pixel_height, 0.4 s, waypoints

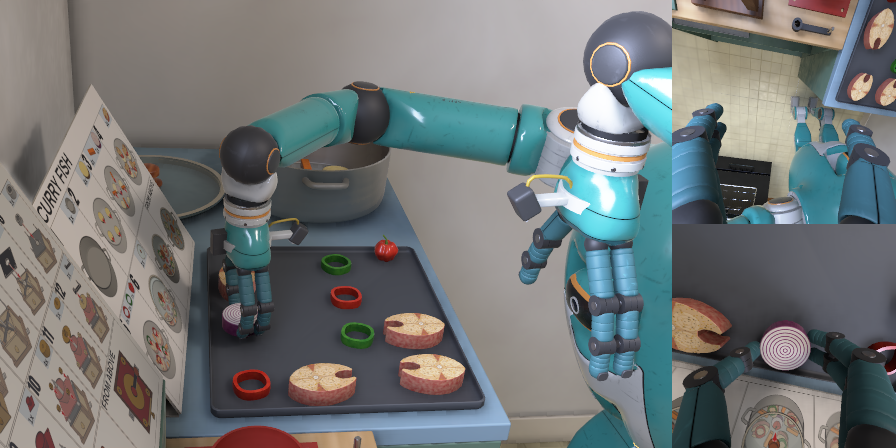R -75 621 939, -1 100 2, 41 2 -91, 50, tips 0 -33 145, 12 34 146, -12 34 147. L 244 388 625, 0 100 0, -26 0 96, 126, tips 0 75 145, 12 -74 147, -12 -74 147. Base. Camera 651, 4 45 89, 100 -8 0

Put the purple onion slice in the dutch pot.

R255254086500501499485t500504499i500496499m500496499 L567311264 B500500500
